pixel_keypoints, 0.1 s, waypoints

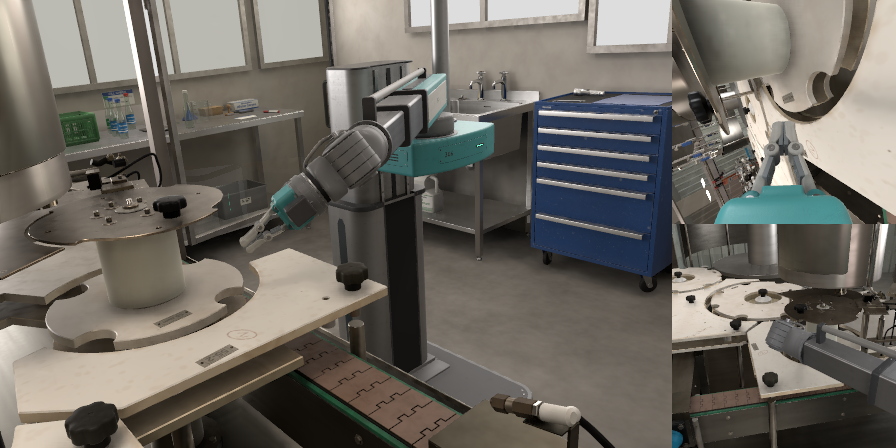R -128 28 854, -77 63 -3, 57 72 39, 0. Camera 371, -8 -95 -32

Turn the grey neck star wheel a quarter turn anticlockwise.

R478475510410541508420558510
